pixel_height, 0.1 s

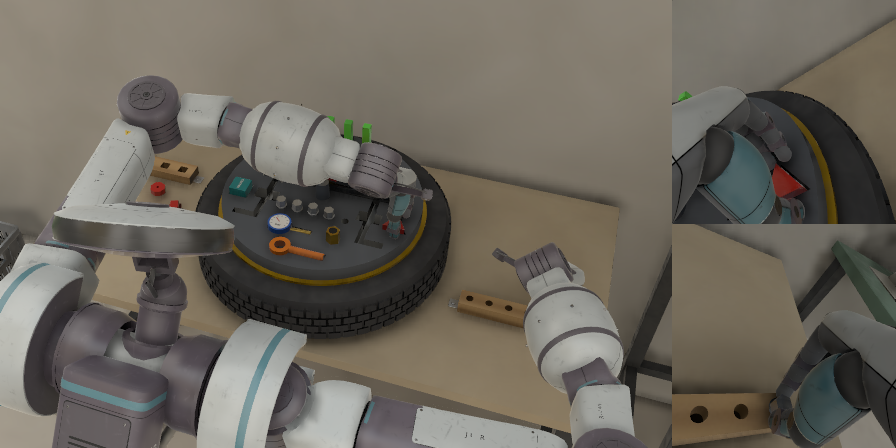R 450 1302 1082, 0 100 0, 75 0 66, 3, tips 21 40 153, 24 73 155, 9 54 85. L 133 1177 1221, 3 100 -2, -29 -1 -96, 46, tips 21 -25 153, 30 -91 154, 6 -92 155. Base. Camera 1359, 0 70 72, 100 0 0

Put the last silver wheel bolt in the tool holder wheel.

R552300084500500500497t502516495i502484495m500500497 L397209210500500500498t500498500i500502500m500502500 B500500500
